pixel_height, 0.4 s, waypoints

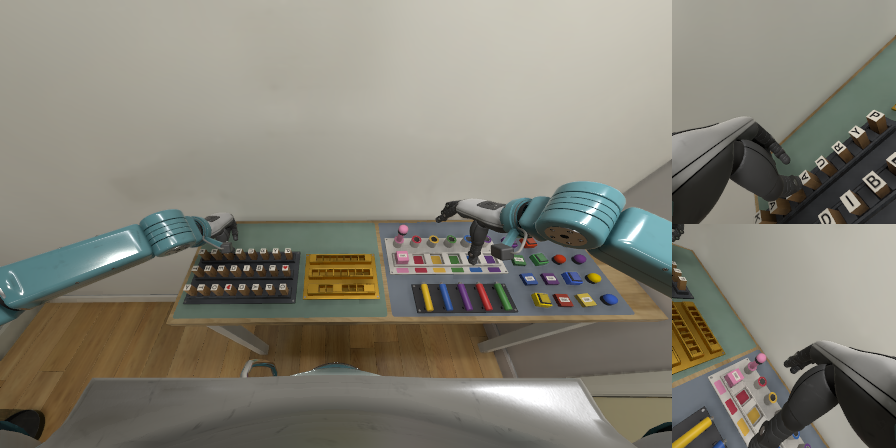R 272 422 283, 1 100 0, -29 0 96, 96, tips 15 -12 123, 21 106 124, 4 106 125. L -285 525 335, 0 100 0, 1 0 -100, 11, tips 15 -28 125, 15 -65 125, 6 -44 74. Base. Head 0 53. Camera 624, 0 80 61, 100 0 0

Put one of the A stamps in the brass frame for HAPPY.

R455236202 L238250052500500500499t500500500i500500500m500500500
